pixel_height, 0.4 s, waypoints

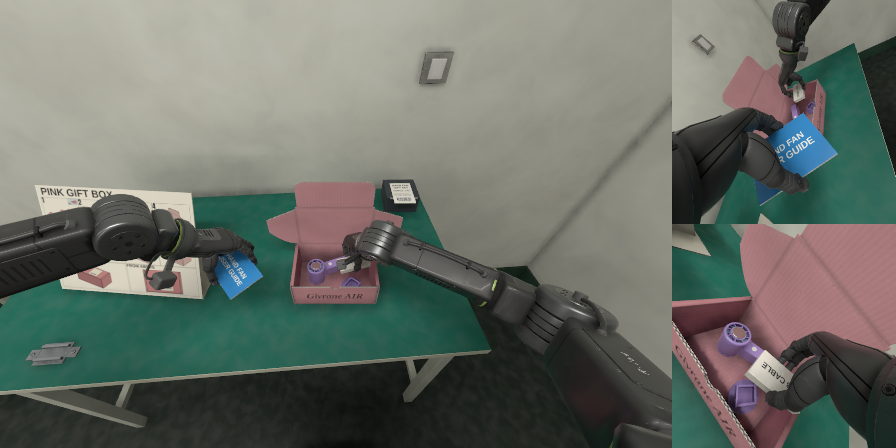R 44 555 411, 0 100 0, -31 0 95, 34, tips 13 15 104, 20 62 105, 4 62 105, -8 36 47, -18 35 43. L -200 430 297, 0 100 0, -76 0 -65, 59, tips 13 -2 105, 20 -80 106, 5 -69 106, -8 -36 47, -18 -35 43. Base. Camera 681, 0 71 70, 100 0 0

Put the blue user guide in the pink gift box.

R351269085500500500485t502520496i499490498m500490497r500499500l501499501 L232269252500500500485t500483500i499507501m500508499r500500500l501501501 B500500500
